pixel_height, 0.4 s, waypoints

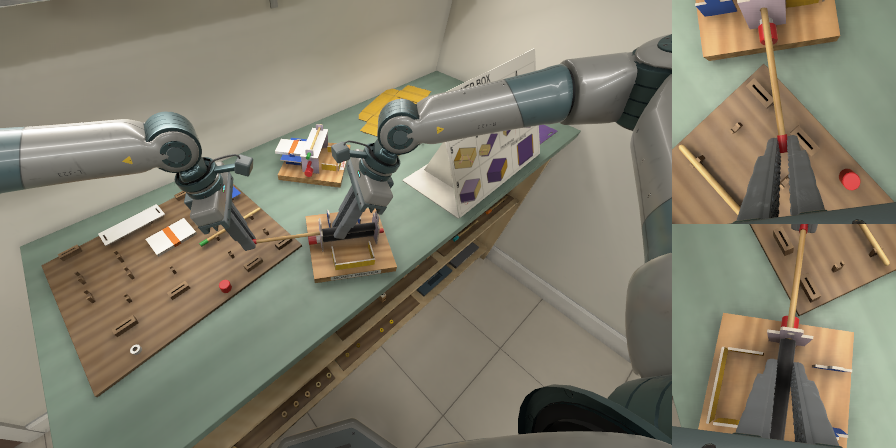R 9 511 426, -37 93 -6, -17 0 99, 17. L -187 513 393, 21 98 4, 17 0 -99, 9. Base. Camera 576, 0 76 65, 100 0 0

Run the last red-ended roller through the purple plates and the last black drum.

R339227065500500500492 L285235062500500500491
